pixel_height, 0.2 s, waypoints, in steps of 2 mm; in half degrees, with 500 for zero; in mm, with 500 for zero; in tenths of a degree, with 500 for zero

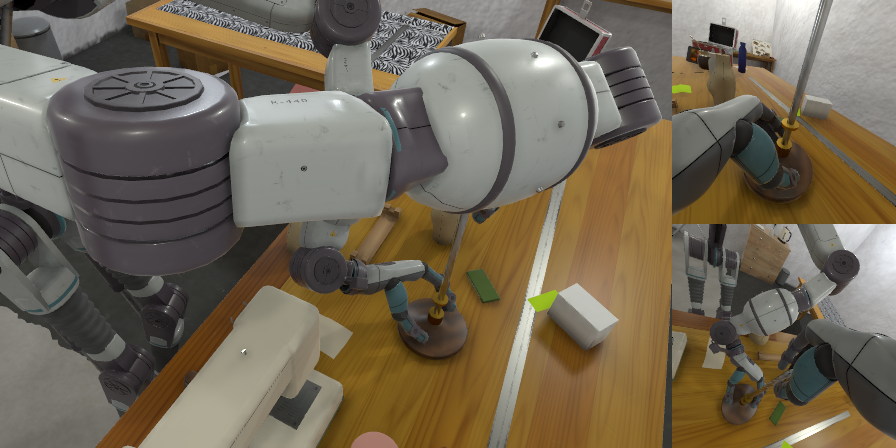R 209 485 541, 2 100 1, -54 1 84, 23, tips 21 36 153, 30 79 154, 5 80 155. L 205 784 546, 60 69 -41, -66 15 -73, 64, tips 22 -16 154, 30 -100 155, 6 -101 155. Base. Camera 1602, 2 70 71, 100 -3 0

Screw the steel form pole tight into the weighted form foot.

R469202558499445502499t500500500i500500500m500500499 L432319406501500500506t492506499i500500500m500500500 B500500500
